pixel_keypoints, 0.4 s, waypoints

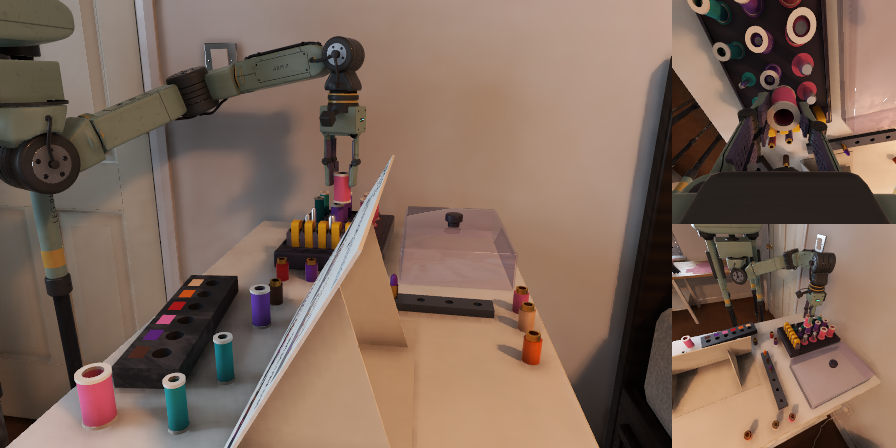R 14 -100 1075, -1 96 27, 90 13 -42, 35. Base. Camera 377, -1 -96 -28

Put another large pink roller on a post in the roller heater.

R529343515519426513538428517 B500500500
